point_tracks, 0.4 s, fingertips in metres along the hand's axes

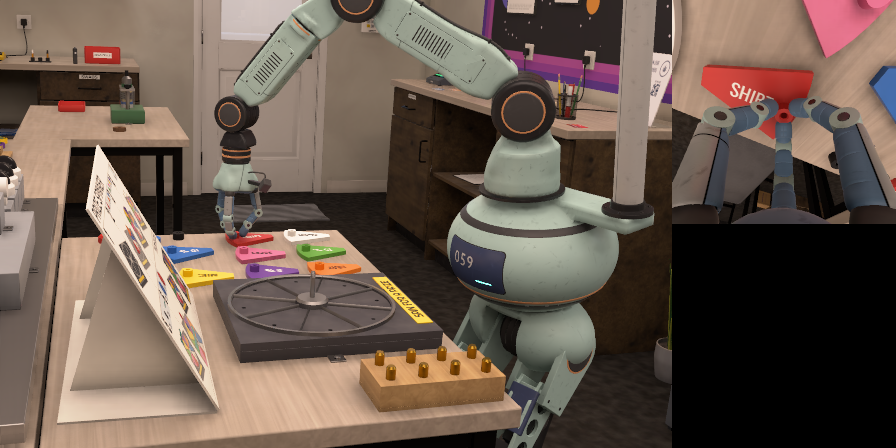R -214 15 1761, -5 97 25, -95 3 -31, 13, tips 0 -15 146, 13 7 146, -13 7 146. Base. Camera 500, 5 -97 -26
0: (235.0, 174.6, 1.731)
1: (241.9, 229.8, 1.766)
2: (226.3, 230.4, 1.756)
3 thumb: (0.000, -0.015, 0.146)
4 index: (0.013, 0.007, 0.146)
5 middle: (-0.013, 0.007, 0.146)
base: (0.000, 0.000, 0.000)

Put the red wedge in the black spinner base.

0: (236.2, 166.1, 1.722)
1: (239.8, 221.7, 1.756)
2: (230.6, 222.2, 1.749)
3 thumb: (0.000, -0.008, 0.142)
4 index: (0.002, 0.001, 0.141)
5 middle: (-0.002, 0.001, 0.141)
